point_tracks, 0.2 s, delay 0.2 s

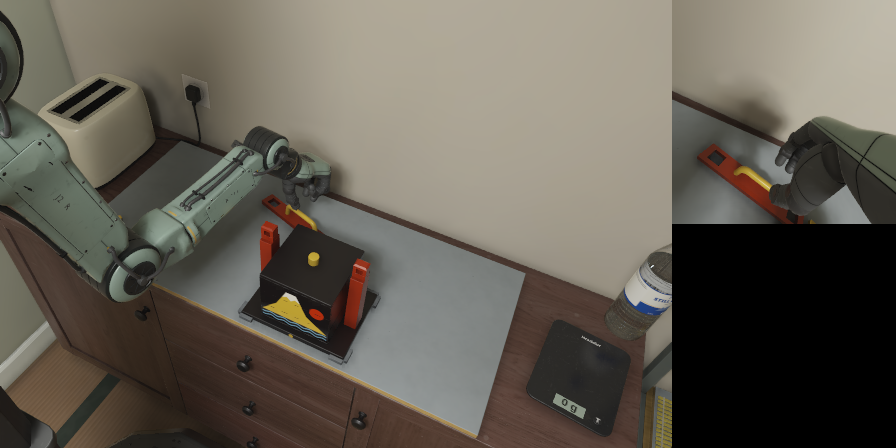R -77 -61 1257, -5 68 73, 66 -52 53, 28, tips 19 33 149, 31 79 150, 8 80 149, -14 49 80. Base. Camera 1798, 7 -69 -72
0: (302.5, 157.6, 1.169)
1: (294.8, 202.1, 1.245)
2: (309.0, 192.0, 1.270)
3: (0.019, 0.033, 0.149)
4: (0.031, 0.079, 0.150)
5: (0.008, 0.080, 0.149)
6: (-0.014, 0.049, 0.080)
base: (0.000, 0.000, 0.000)

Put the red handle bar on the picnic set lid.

0: (300.7, 164.9, 1.196)
1: (293.6, 207.7, 1.272)
2: (308.0, 197.7, 1.297)
4: (0.031, 0.080, 0.150)
6: (-0.013, 0.048, 0.079)
